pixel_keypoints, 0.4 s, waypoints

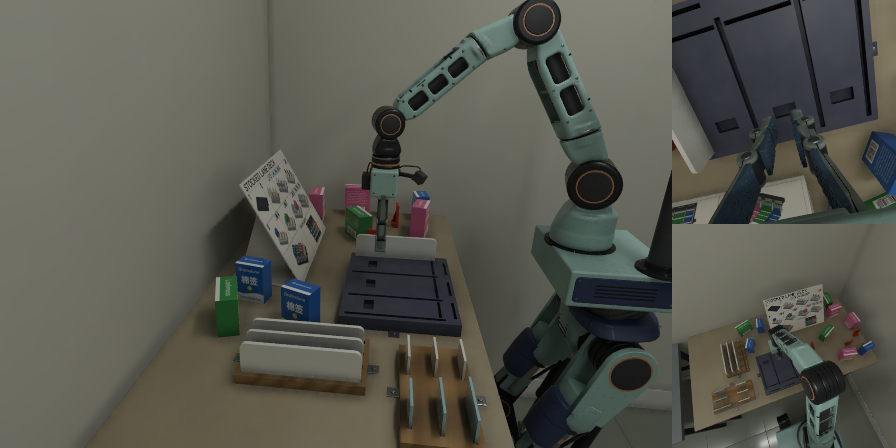R 107 40 1153, -3 94 35, -12 35 -93, 20. Base. Camera 570, 2 -94 -35

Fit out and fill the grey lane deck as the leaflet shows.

R527475415525547419524558416 B500500500
